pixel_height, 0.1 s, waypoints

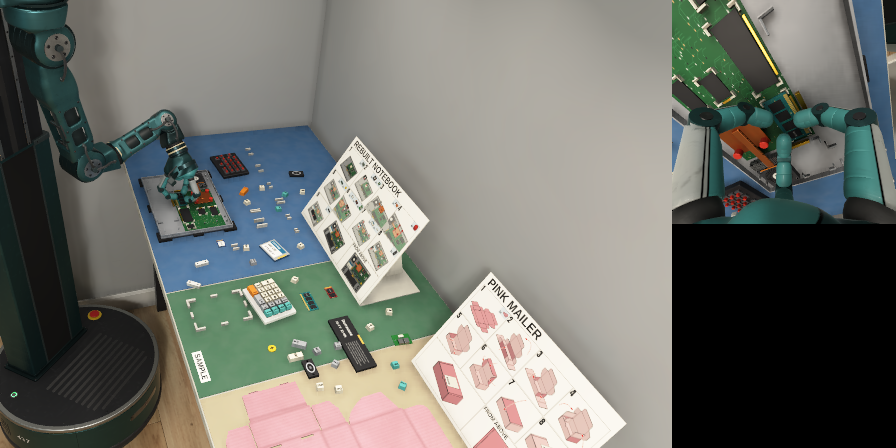R -321 1117 1498, 0 100 0, -82 0 58, 26, tips 0 -23 136, 18 11 137, -18 10 137. Base. Camera 1139, 8 61 79, 99 -14 0

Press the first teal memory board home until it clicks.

R181197022500499500492t500504500i496497500m505497500 B500500500
